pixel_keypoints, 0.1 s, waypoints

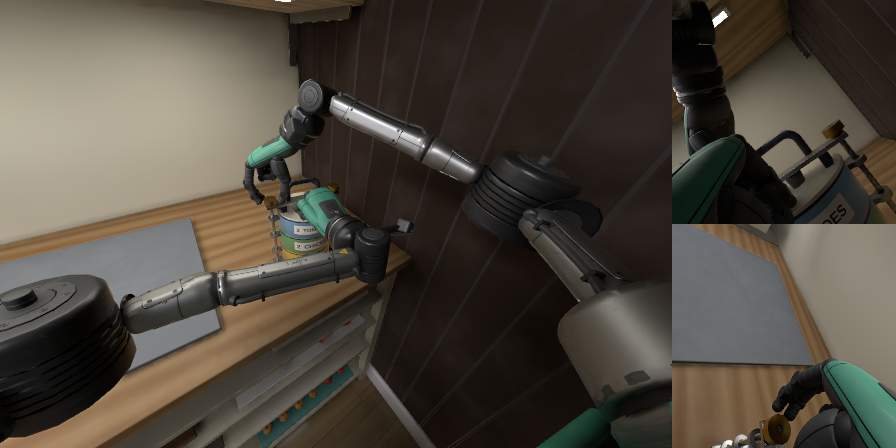R -143 -57 510, -5 80 59, -99 -10 4, 31, tips 15 24 124, 24 70 126, 6 69 126, -10 40 63, -21 39 56. L -49 -20 525, -40 19 90, 33 94 -6, 0, tips 22 -44 80, 17 -51 125, 6 -44 74, -10 -40 66, -23 -39 59. Base. Camera 460, 5 -81 -59

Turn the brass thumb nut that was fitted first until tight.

R426377502447458518419462485t500500500i500500500m500500500r500500502l500500503 L499463509478492506475481506t501500501i499497500m500500500r499500501l500500500 B500500500
